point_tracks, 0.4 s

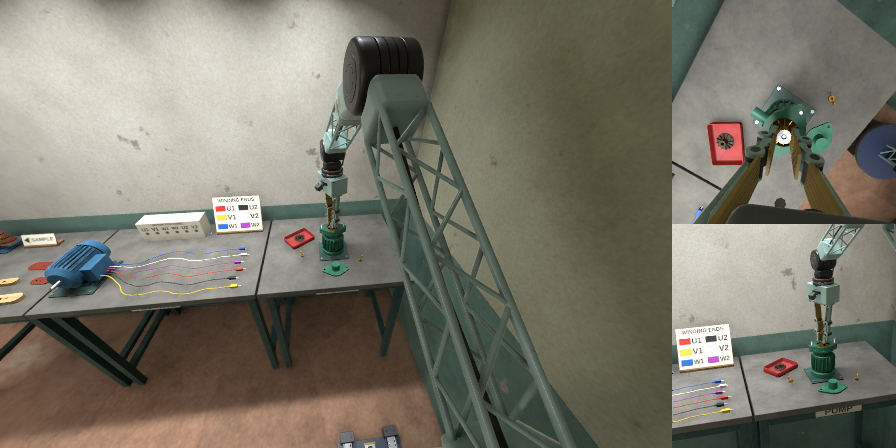R -15 -14 1070, 0 81 58, 54 49 -69, 24. Camera 803, 0 -81 -58
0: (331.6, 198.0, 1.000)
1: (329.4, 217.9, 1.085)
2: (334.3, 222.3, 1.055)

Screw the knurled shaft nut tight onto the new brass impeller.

0: (331.6, 198.0, 1.000)
1: (328.9, 217.2, 1.090)
2: (334.9, 223.1, 1.050)
